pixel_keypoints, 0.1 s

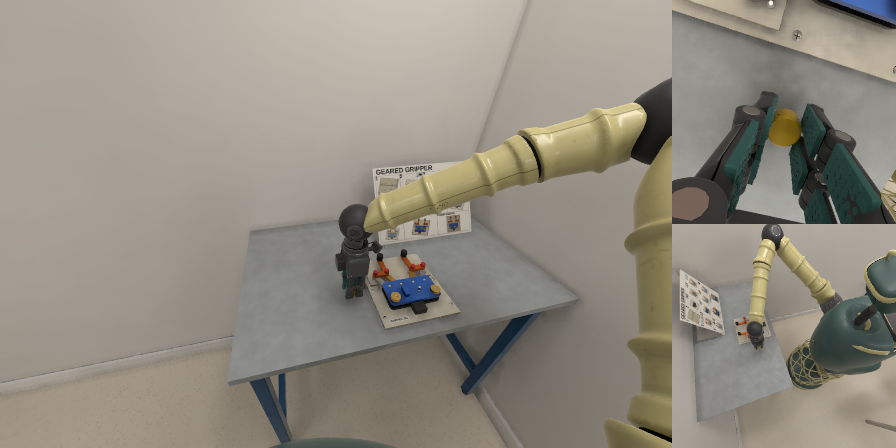R 48 186 653, 0 82 57, 22 56 -80, 23. Base. Camera 577, 0 -82 -57

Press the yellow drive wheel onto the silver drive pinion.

R533534472527579461530586489 B500500500
